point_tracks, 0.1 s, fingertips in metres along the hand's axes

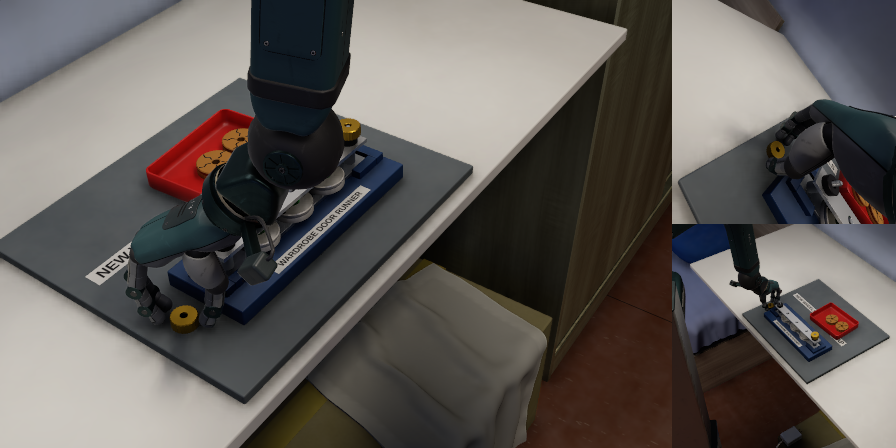R -145 82 848, 0 75 66, -97 -16 18, 32, tips 15 24 124, 24 70 125, 6 70 125. Base. Camera 639, -3 -76 -65
0: (166.4, 213.6, 0.769)
1: (207.7, 314.4, 0.843)
2: (156.8, 304.8, 0.852)
3 thumb: (0.015, 0.024, 0.124)
4 index: (0.024, 0.070, 0.125)
5 middle: (0.006, 0.070, 0.125)
base: (0.000, 0.000, 0.000)

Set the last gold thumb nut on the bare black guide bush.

0: (166.9, 216.4, 0.771)
1: (206.2, 316.3, 0.845)
2: (159.1, 307.3, 0.854)
3 thumb: (0.015, 0.027, 0.124)
4 index: (0.024, 0.069, 0.125)
5 middle: (0.006, 0.069, 0.125)
